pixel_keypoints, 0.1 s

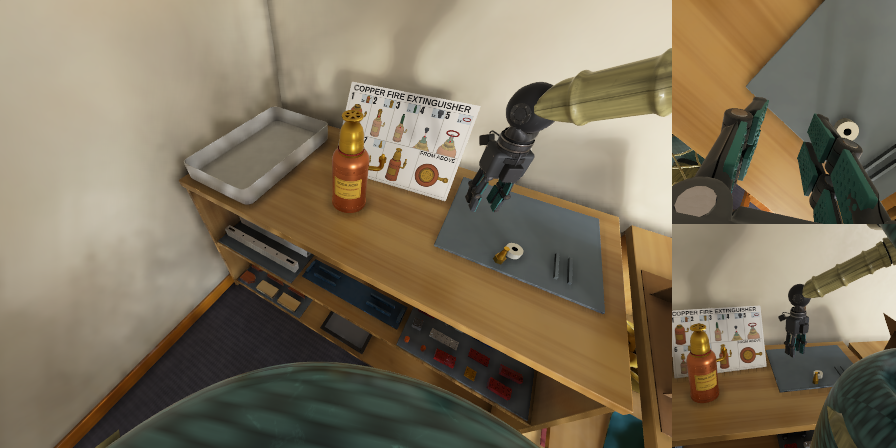R 362 -60 693, -1 67 74, 100 3 -1, 42. Camera 657, 0 -67 -74

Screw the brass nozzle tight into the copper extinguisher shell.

R684428510650486505670484511
